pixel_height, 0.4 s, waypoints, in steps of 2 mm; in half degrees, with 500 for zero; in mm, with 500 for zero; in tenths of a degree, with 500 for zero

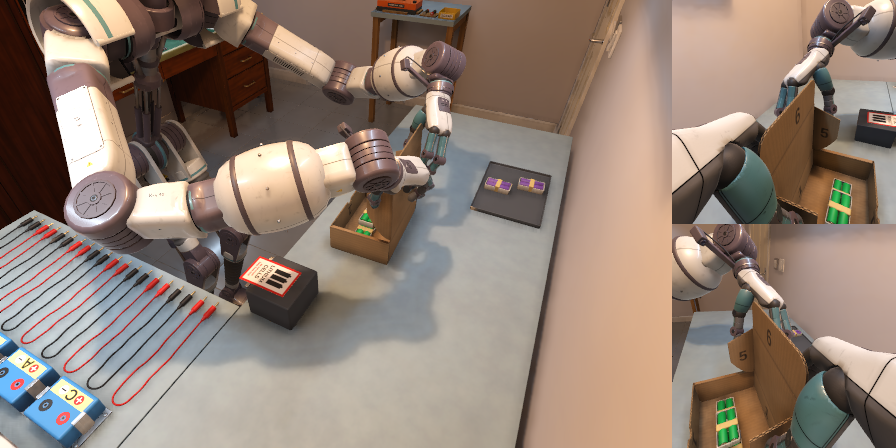R 123 554 728, -13 91 40, 91 -5 40, 68, tips 20 13 153, 30 101 155, 6 102 155. L 191 552 874, -39 91 -16, -27 5 96, 67, tips 20 -14 153, 30 -101 154, 6 -102 154. Base. Camera 1582, -1 66 75, 100 1 0

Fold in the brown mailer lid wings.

R377195506491500480499t502501501i500500500m500500500 L398162507491500480499t502499500i500500500m500500500 B500500500
